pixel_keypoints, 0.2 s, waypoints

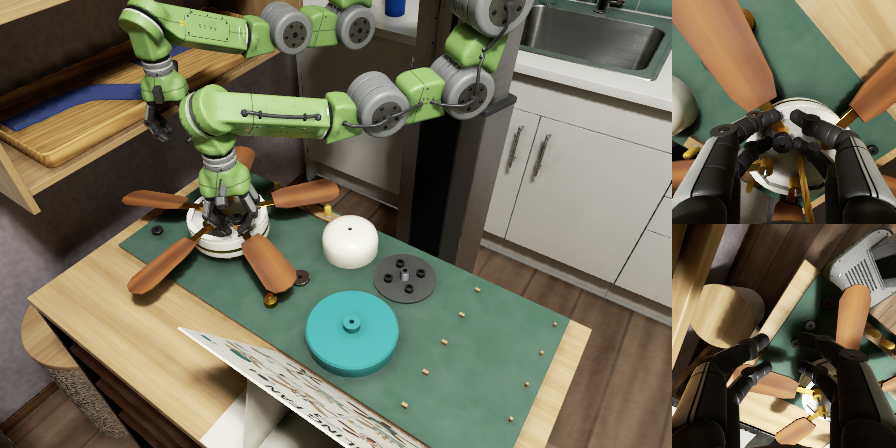R -359 -207 1117, 3 73 69, 100 -2 -2, 31, tips 19 -24 146, 18 23 147, -18 24 146, -18 -23 147. L -202 -2 989, 3 72 69, -100 8 -4, 9, tips 19 14 145, 18 -12 145, -18 -20 147, -18 18 147. Base. Camera 786, -3 -72 -69

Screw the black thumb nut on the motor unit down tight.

R328290500330363500355362500t500500500i500500500m500500500r500500500 L384426501387493507404500494t500507501i500492501m500502500r500502500 B500500500
